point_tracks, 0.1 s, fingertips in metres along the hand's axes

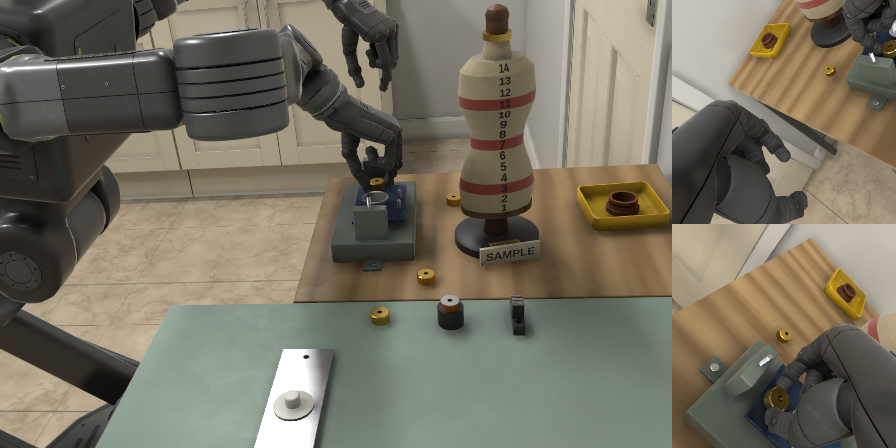R 58 -65 1060, 10 87 48, 99 -14 5, 7, tips 14 32 124, 16 64 126, 6 44 71, -10 40 63, -21 39 57. L 59 -236 1207, 10 87 48, -80 -22 56, 18, tips 15 -24 125, 16 -70 126, 6 -44 74, -10 -41 66, -22 -39 60. Base. Camera 518, -10 -87 -48
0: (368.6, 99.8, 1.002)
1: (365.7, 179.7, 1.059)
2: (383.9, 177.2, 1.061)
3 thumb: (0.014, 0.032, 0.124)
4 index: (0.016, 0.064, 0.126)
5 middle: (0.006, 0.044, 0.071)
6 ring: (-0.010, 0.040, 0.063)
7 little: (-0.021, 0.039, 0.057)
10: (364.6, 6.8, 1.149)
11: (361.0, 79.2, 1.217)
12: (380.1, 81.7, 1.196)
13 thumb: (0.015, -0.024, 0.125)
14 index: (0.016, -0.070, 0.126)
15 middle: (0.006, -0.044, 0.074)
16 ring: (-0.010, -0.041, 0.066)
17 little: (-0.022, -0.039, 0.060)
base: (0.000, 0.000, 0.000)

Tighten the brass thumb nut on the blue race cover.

0: (369.0, 99.0, 1.002)
1: (369.1, 177.2, 1.064)
2: (381.7, 178.7, 1.055)
3 thumb: (0.016, 0.045, 0.120)
4 index: (0.018, 0.049, 0.121)
5 middle: (0.006, 0.044, 0.069)
6 ring: (-0.010, 0.040, 0.061)
7 little: (-0.020, 0.040, 0.055)
10: (364.6, 6.8, 1.149)
11: (361.1, 79.2, 1.217)
12: (380.0, 81.7, 1.196)
14 index: (0.015, -0.070, 0.126)
17 little: (-0.021, -0.039, 0.060)
